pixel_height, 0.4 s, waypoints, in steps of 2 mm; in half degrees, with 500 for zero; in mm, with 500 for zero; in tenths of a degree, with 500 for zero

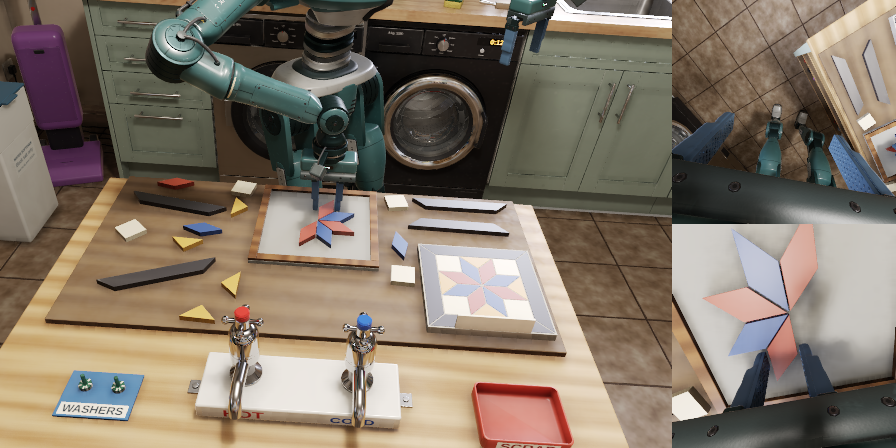R 19 705 976, 0 100 1, -100 0 3, 35. L 423 436 1192, 0 100 0, -72 0 -69, 110. Base. Camera 1546, 3 61 79, 100 -5 0

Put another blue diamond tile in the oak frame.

R336200429499490500506 L520051555 B500500500
